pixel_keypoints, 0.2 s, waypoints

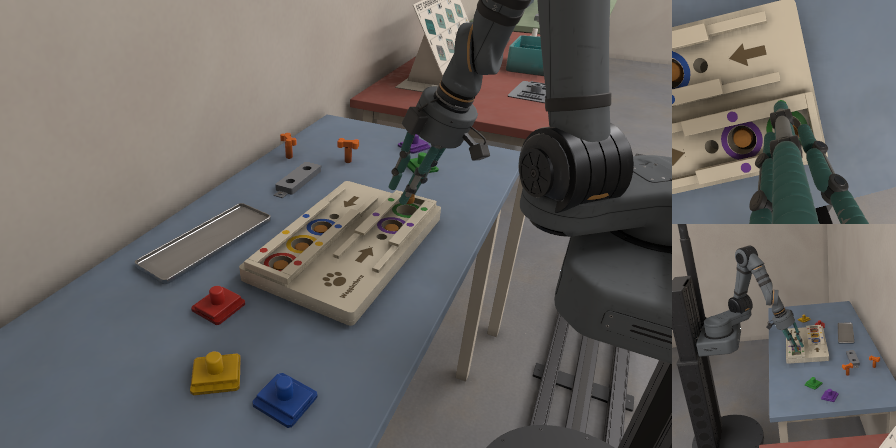R 131 -66 997, -31 69 65, 4 -68 73, 31. Base. Camera 555, 0 -84 -54

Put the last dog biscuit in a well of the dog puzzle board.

R592380505567464507566442502 B500500500
